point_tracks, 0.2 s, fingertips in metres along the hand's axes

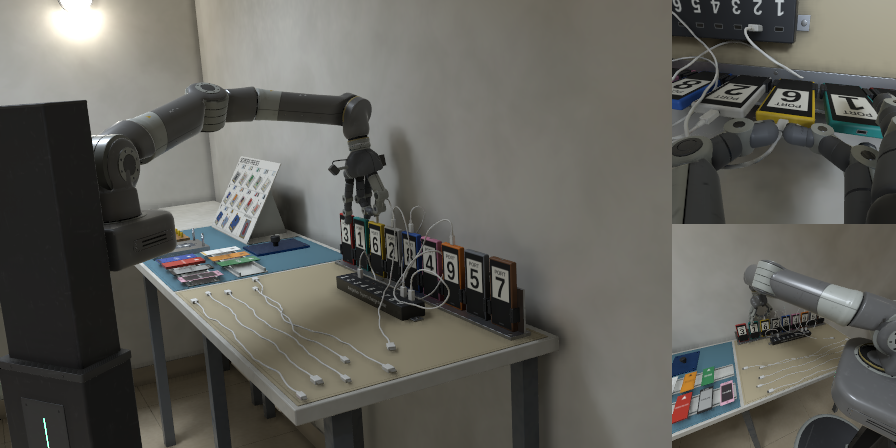R 100 -25 1942, 20 98 6, -42 3 91, 4, tips 0 -18 160, 30 99 175, 0 9 160, -30 98 174. Base. Camera 537, -7 -98 -19
0: (363.5, 169.2, 1.934)
1: (374.6, 213.2, 1.931)
2: (370.5, 213.6, 1.952)
3 thumb: (0.000, -0.018, 0.160)
4 index: (0.030, 0.099, 0.175)
5 middle: (0.000, 0.009, 0.160)
6 ring: (-0.030, 0.098, 0.174)
base: (0.000, 0.000, 0.000)

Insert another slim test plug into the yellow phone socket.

0: (363.3, 166.9, 1.934)
1: (375.4, 210.9, 1.926)
2: (369.5, 211.5, 1.957)
3 thumb: (0.000, -0.022, 0.158)
4 index: (0.030, 0.118, 0.163)
5 middle: (0.000, 0.019, 0.160)
6 ring: (-0.030, 0.123, 0.157)
